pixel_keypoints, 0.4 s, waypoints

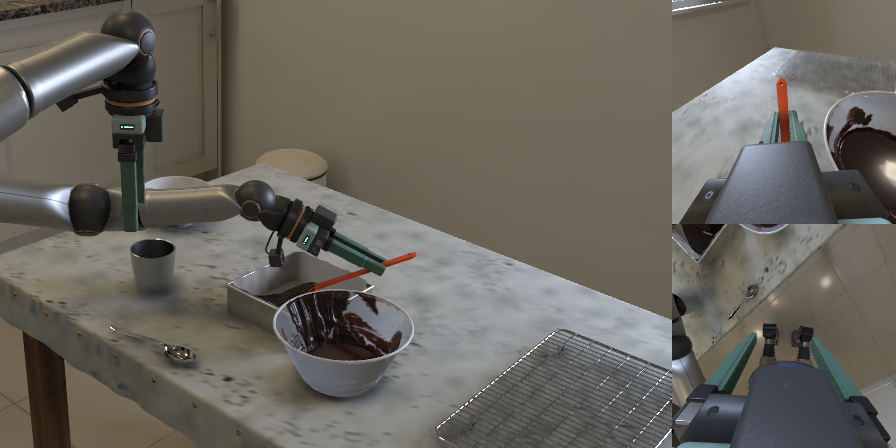R -267 -22 1313, -5 91 42, 7 42 -90, 80. L 69 68 1634, 88 46 9, -12 42 -90, 14. Camera 1628, 5 -91 -42

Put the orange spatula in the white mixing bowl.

R296346500 L483457461551507463552499456
